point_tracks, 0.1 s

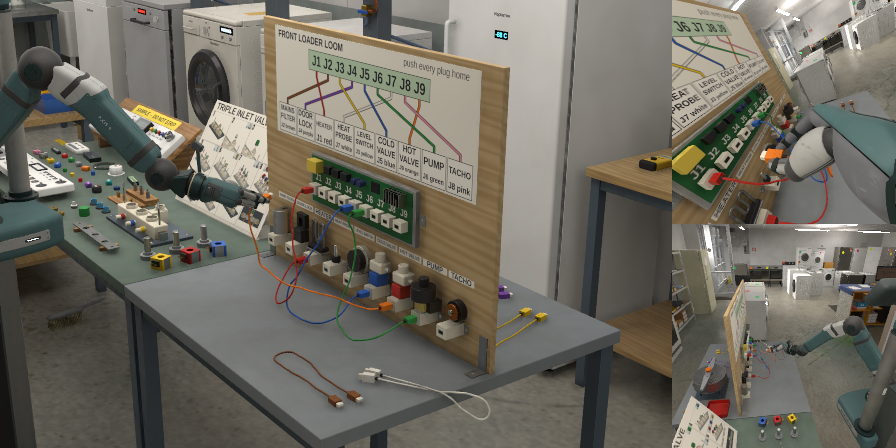R -173 -59 2370, 80 15 59, 52 33 -79, 6, tips 15 31 124, 16 58 126, 7 45 63. Base. Camera 995, -1 -94 -33
0: (216.1, 188.9, 2.300)
1: (258.2, 196.1, 2.381)
2: (263.3, 199.5, 2.360)
3: (0.015, 0.031, 0.124)
4: (0.016, 0.058, 0.126)
5: (0.007, 0.045, 0.063)
base: (0.000, 0.000, 0.000)

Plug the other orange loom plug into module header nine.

0: (216.0, 188.8, 2.300)
1: (258.7, 196.5, 2.378)
2: (262.6, 199.1, 2.362)
3: (0.017, 0.050, 0.118)
4: (0.020, 0.039, 0.119)
